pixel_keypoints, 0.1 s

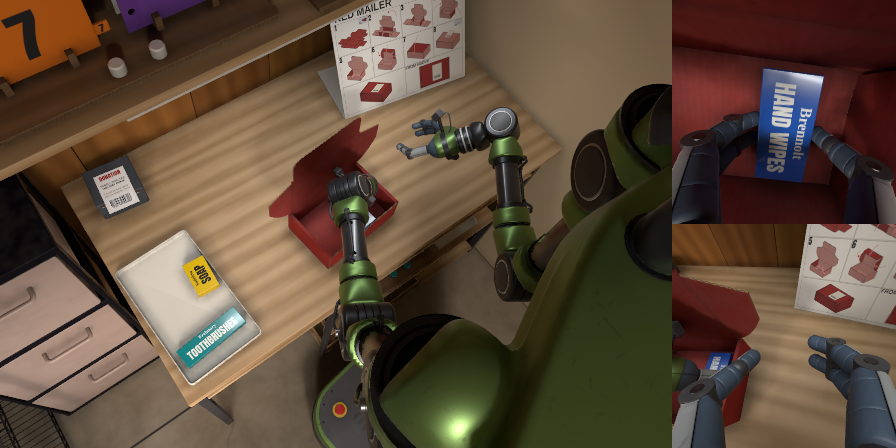R 187 -215 1330, -63 -20 75, 65 -66 37, 52, tips 0 -35 146, 12 34 147, -12 35 147. L 43 -40 1407, -16 34 93, 71 -61 35, 54, tips 0 37 145, 12 -33 147, -12 -35 146. Base. Camera 2094, 8 -42 -90

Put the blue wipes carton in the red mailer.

R610378500563385499582357501t500500500i500500500m500500500 L524444489523462488507483491t500499500i500501500m500500501 B500500500
